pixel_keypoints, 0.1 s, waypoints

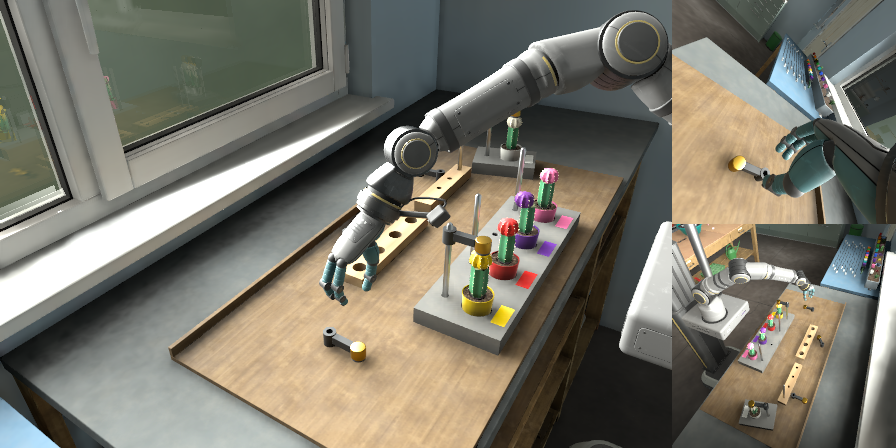R 26 96 798, 3 84 54, -84 32 -44, 32, tips 13 17 105, 20 62 105, 5 61 105. Base. Camera 615, -5 -86 -52

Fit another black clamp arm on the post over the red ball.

R502530523517618520495642514t500500500i500500500m500500499 B500500500
